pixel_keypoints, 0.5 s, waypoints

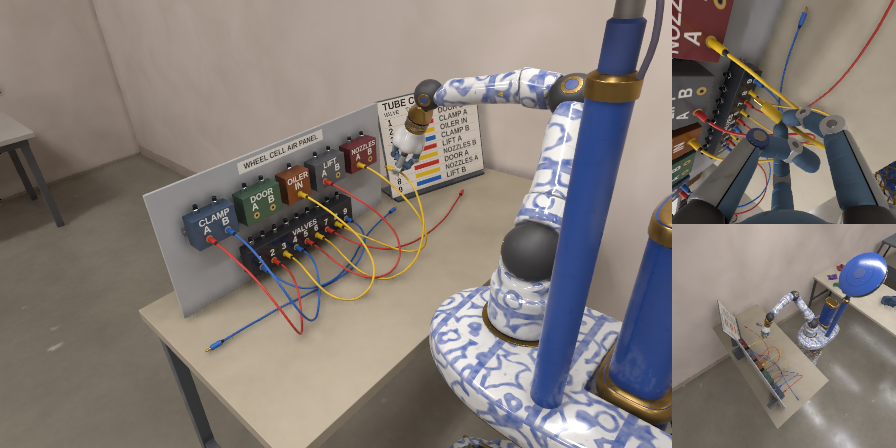R 174 -155 1323, -22 64 73, 66 65 -37, 15, tips 0 28 103, 10 1 143, -9 0 143. Base. Camera 814, -9 -85 -51

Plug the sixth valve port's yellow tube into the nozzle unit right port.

R570360572550396568555403575t500500500i487499494m514499492
